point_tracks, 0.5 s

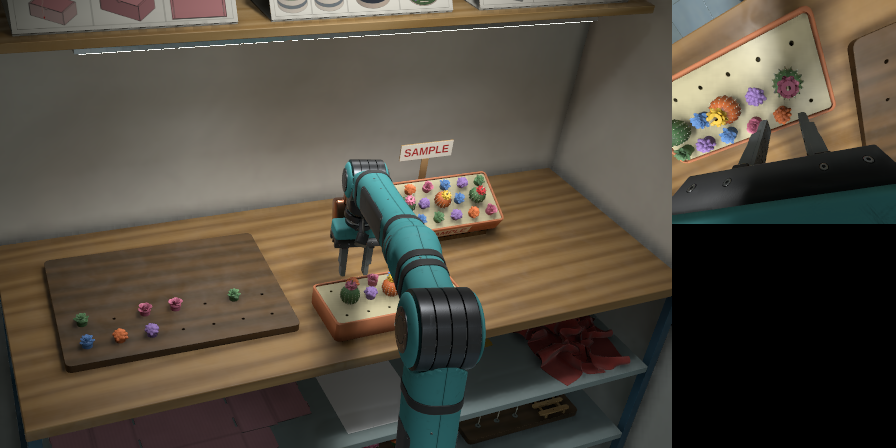R 38 98 1885, -10 84 54, -97 4 -24, 40. Base. Camera 1190, 10 -84 -54
0: (358.9, 221.7, 1.820)
1: (365.8, 267.2, 1.892)
2: (339.3, 268.7, 1.878)
base: (0.000, 0.000, 0.000)

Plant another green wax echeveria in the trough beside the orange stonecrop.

0: (311.3, 208.6, 1.786)
1: (320.8, 255.4, 1.858)
2: (292.1, 257.0, 1.843)
